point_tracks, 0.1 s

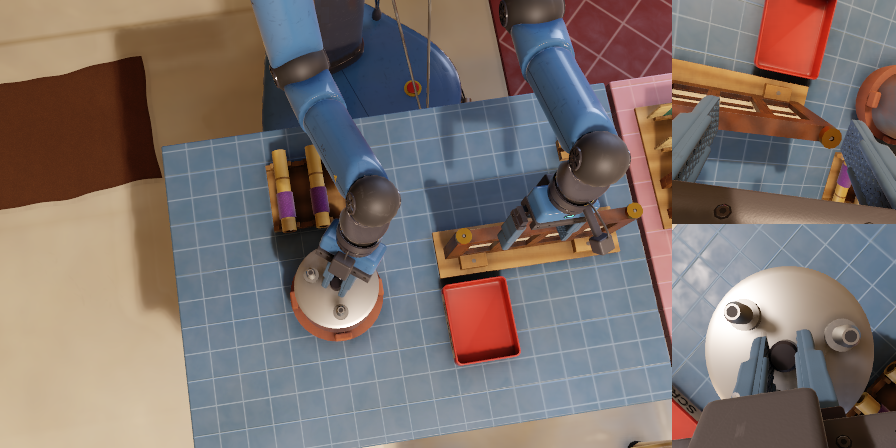R 2 97 1298, -23 58 78, -87 -48 10, 21. L 316 16 1243, -17 46 87, -96 14 -26, 94. Camera 1485, 0 -21 -98
0: (354.3, 240.7, 1.205)
1: (346.7, 287.7, 1.296)
2: (325.4, 275.6, 1.301)
10: (565.9, 196.0, 1.139)
11: (501.4, 238.3, 1.229)
12: (565.3, 228.3, 1.258)

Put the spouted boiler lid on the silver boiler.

0: (354.2, 241.5, 1.214)
1: (341.3, 285.1, 1.306)
2: (330.9, 279.2, 1.308)
10: (566.0, 195.6, 1.139)
11: (501.5, 238.0, 1.228)
12: (565.4, 228.0, 1.258)
